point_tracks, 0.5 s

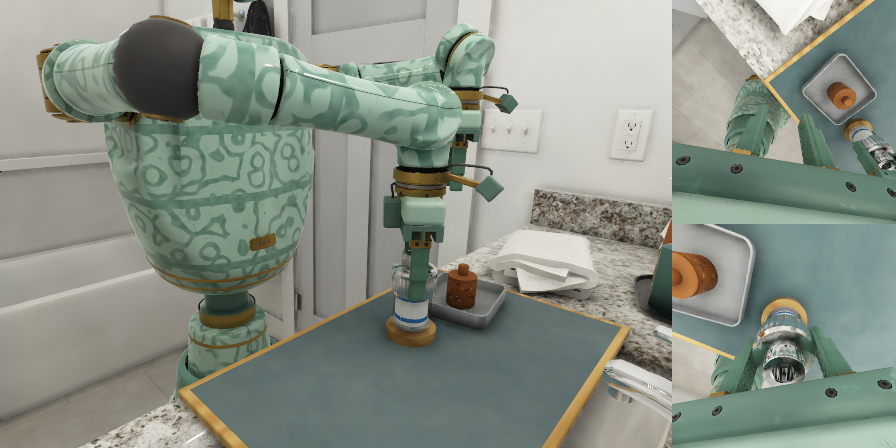R 105 76 566, -1 96 28, -6 28 -96, 58. L 207 -75 738, -1 96 28, -8 28 -96, 36. Base. Camera 323, 1 -96 -28
0: (418.9, 192.3, 0.533)
1: (409.8, 268.5, 0.604)
2: (416.5, 292.3, 0.529)
10: (458.8, 109.7, 0.704)
11: (455.8, 183.5, 0.711)
12: (449.9, 177.8, 0.764)
base: (0.000, 0.000, 0.000)

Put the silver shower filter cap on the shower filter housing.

0: (419.1, 194.5, 0.533)
1: (433.8, 277.5, 0.581)
2: (391.5, 285.7, 0.553)
10: (459.1, 109.9, 0.704)
11: (456.1, 183.6, 0.711)
12: (450.1, 177.9, 0.764)
